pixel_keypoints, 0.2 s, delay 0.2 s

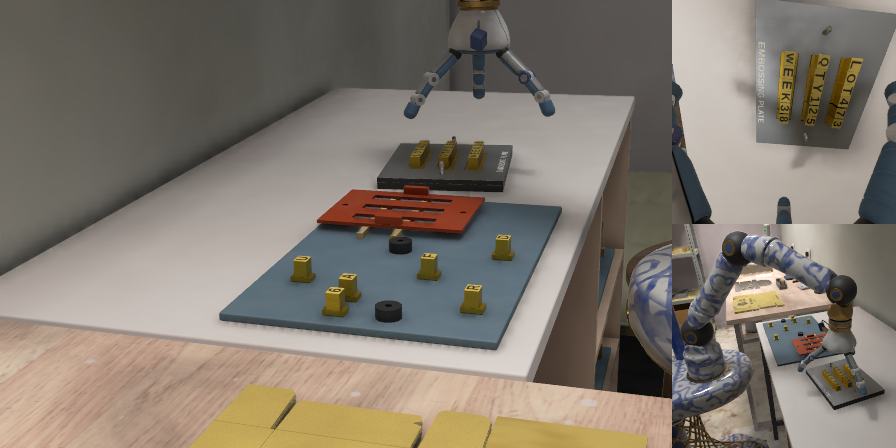R 206 -159 1517, 4 96 27, -79 -14 60, 142, tips 0 -109 129, 94 54 130, -95 55 130. Base. Camera 395, -3 -95 -31

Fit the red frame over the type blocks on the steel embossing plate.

R640205494690338495591325494t500513509i489493508m512493508 B500500500
